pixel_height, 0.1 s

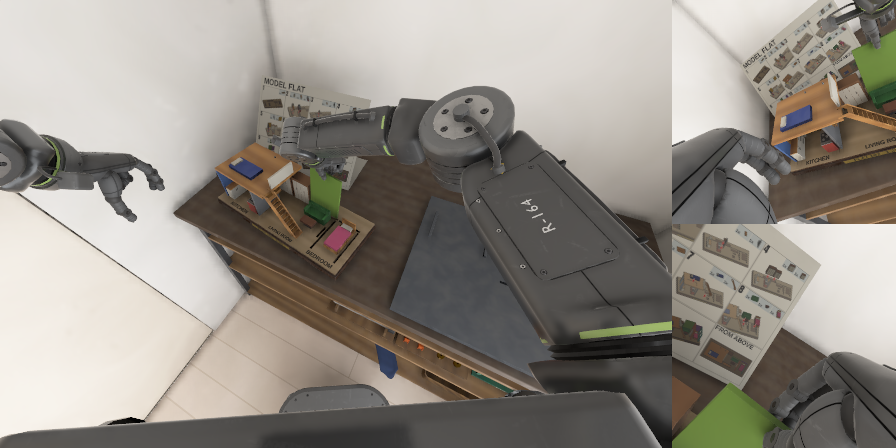R -26 446 513, -4 100 9, 63 -4 78, 0, tips 13 32 104, 21 43 105, 5 45 105, -8 36 47, -18 35 43. L -331 312 294, 0 100 0, -11 0 -99, 60, tips 13 -3 105, 20 -75 105, 5 -75 105, -8 -33 56, -18 -33 50. Base. Camera 640, 0 79 61, 100 0 0

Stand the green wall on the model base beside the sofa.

R325176188500500500500t504531482i494482490m499485491r500499500l500500500 L143199328500500500501t500500500i500500500m500501500r500500500l500500501 B500500500
